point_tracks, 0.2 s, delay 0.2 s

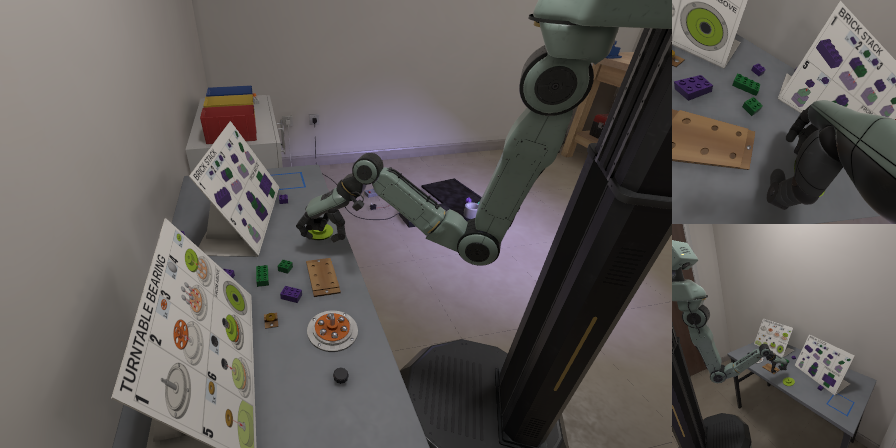R -41 44 1126, 0 83 55, -98 -10 14, 34, tips 21 20 134, 21 93 135, 8 52 89, -13 48 79. Base. Camera 716, 0 -83 -56
0: (320.3, 203.0, 1.060)
1: (330.0, 238.9, 1.122)
2: (312.1, 237.0, 1.130)
3: (0.021, 0.020, 0.134)
4: (0.021, 0.093, 0.135)
5: (0.008, 0.052, 0.089)
6: (-0.013, 0.048, 0.079)
base: (0.000, 0.000, 0.000)

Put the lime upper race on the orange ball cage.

0: (318.7, 186.9, 1.133)
1: (327.6, 221.9, 1.194)
2: (311.4, 219.0, 1.207)
3: (0.021, 0.020, 0.133)
4: (0.021, 0.093, 0.136)
5: (0.008, 0.052, 0.090)
